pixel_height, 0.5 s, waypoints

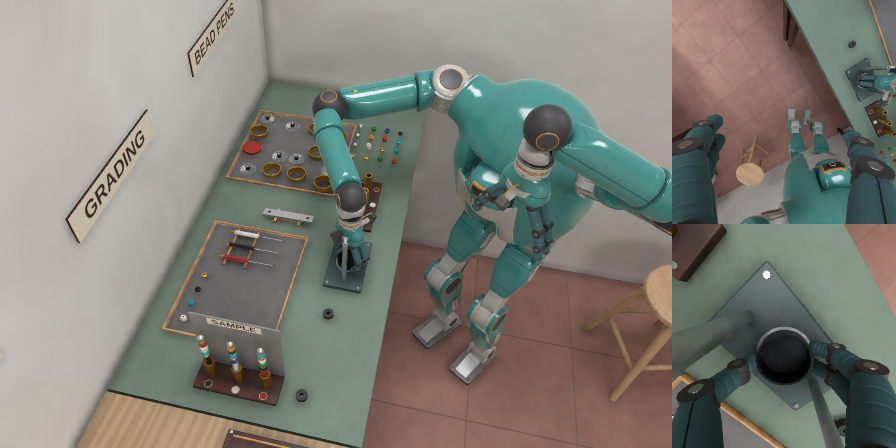R 51 1188 919, 0 100 0, 64 0 -77, 52, tips 0 -35 145, 12 34 146, -12 34 146. L 335 777 679, 0 100 0, -65 0 76, 126, tips 0 75 145, 12 -74 147, -12 -74 147. Base. Camera 1222, 1 75 66, 100 -2 0

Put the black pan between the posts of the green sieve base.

R347257033500500501508t500496500i500504500m500504500 L508226444500500500500
